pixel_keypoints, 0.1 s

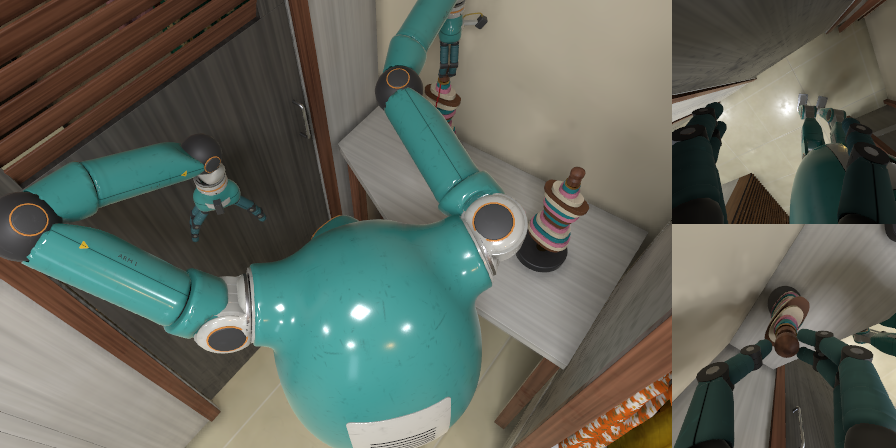R 271 -394 1190, 11 55 83, -1 83 -56, 27, tips 0 -22 146, 12 23 146, -12 22 147. L -235 0 1043, 1 53 85, 96 -24 14, 126, tips 0 75 145, 12 -74 147, -12 -74 147. Base. Camera 1113, -10 -56 -82

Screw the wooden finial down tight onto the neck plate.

R612198500601254501612272498t500498500i500501500m500502500 L380451500 B500500500
